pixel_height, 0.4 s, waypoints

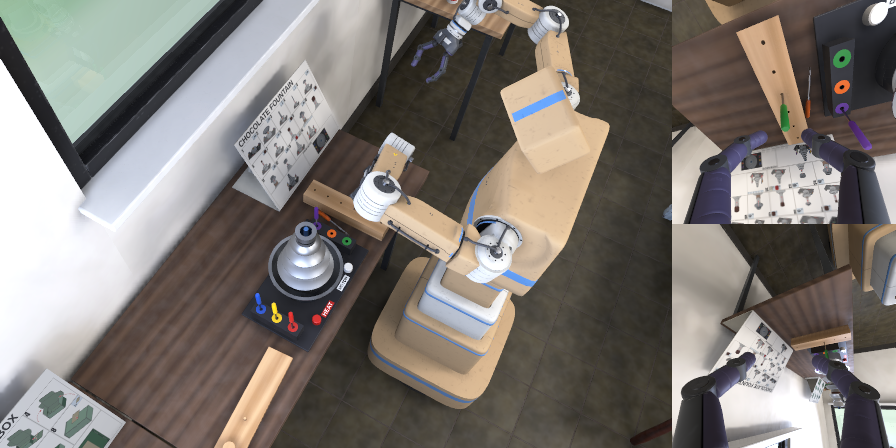R 350 1342 1362, -55 77 -34, 52 0 -85, 65, tips 0 -41 146, 0 41 147. L 151 1465 969, -25 94 24, -70 0 -72, 39, tips 0 28 146, 0 -27 147. Base. Camera 1647, 4 87 50, 100 -5 0

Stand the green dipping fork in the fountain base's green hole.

R421070305500500500501t500500500i500500500 L360189181500500500498t500498500i500502500 B500500500
